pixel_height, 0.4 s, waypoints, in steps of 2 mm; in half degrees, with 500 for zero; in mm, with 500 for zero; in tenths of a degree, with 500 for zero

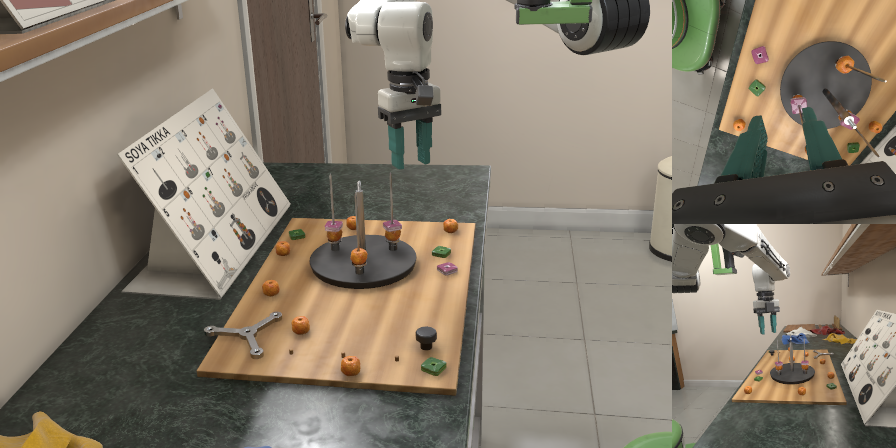R 101 460 1297, 0 100 -1, -93 0 -38, 39. Base. Camera 1494, -2 41 91, 100 6 0

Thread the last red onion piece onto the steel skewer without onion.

R446223461473491488501 B500500500
